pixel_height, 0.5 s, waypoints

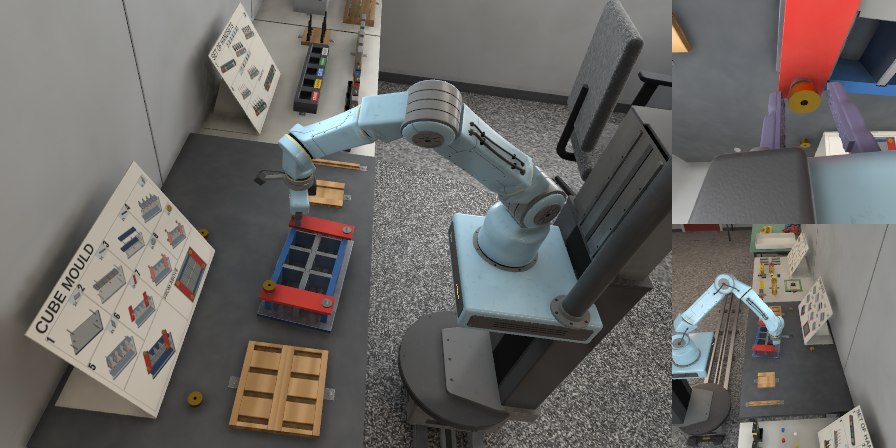R -18 835 859, 0 100 0, 11 0 -99, 38. Base. Camera 928, 7 71 70, 100 -10 0

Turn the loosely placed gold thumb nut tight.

R290211093500368499500
